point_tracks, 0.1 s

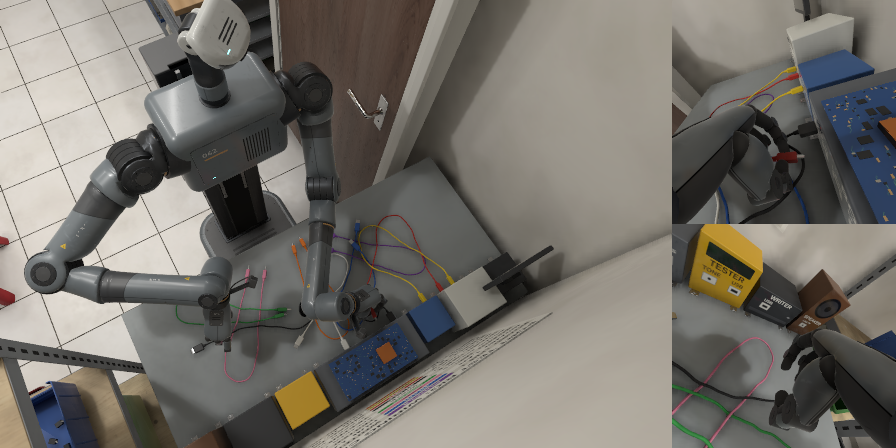R -302 292 1201, -16 37 92, 1 93 -37, 16, tips 17 24 108, 26 69 109, 6 44 75, -13 40 67. L 107 259 1304, 14 55 82, -70 64 -31, 0, tips 15 -35 108, 25 -56 110, 6 -45 64, -14 -43 56. Base. Camera 1342, 7 -35 -93
0: (220.9, 323.1, 1.091)
1: (224.7, 323.5, 1.208)
2: (223.6, 336.9, 1.194)
3: (0.017, 0.024, 0.108)
4: (0.026, 0.069, 0.109)
5: (0.006, 0.044, 0.075)
6: (-0.013, 0.040, 0.067)
10: (368.2, 293.6, 1.205)
11: (369.0, 313.0, 1.300)
12: (373.6, 308.3, 1.307)
13: (0.015, -0.035, 0.108)
14: (0.025, -0.056, 0.110)
15: (0.006, -0.045, 0.064)
16: (-0.014, -0.043, 0.056)
base: (0.000, 0.000, 0.000)

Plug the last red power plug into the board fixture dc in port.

0: (221.1, 323.2, 1.091)
1: (224.8, 323.6, 1.208)
2: (223.7, 337.0, 1.194)
6: (-0.013, 0.040, 0.066)
10: (367.4, 290.2, 1.196)
11: (369.5, 311.7, 1.288)
12: (374.1, 307.0, 1.294)
13: (0.023, -0.063, 0.089)
14: (0.023, -0.029, 0.087)
16: (-0.013, -0.043, 0.056)
